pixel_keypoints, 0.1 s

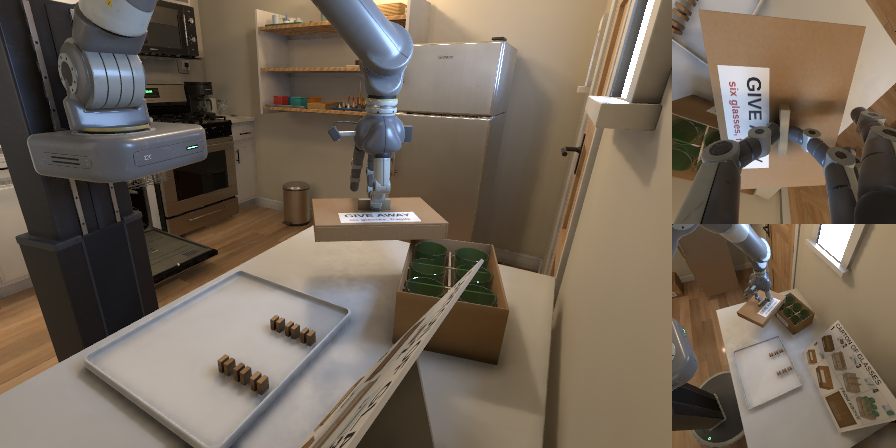R 83 -55 772, -2 90 43, -9 -43 90, 5, tips 0 -16 175, 30 95 176, 0 13 177, -30 95 176. Base. Camera 421, 1 -93 -36

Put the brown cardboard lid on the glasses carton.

R550379477547467482547463475t500519491i500500500m500469484r500500500 B500500500
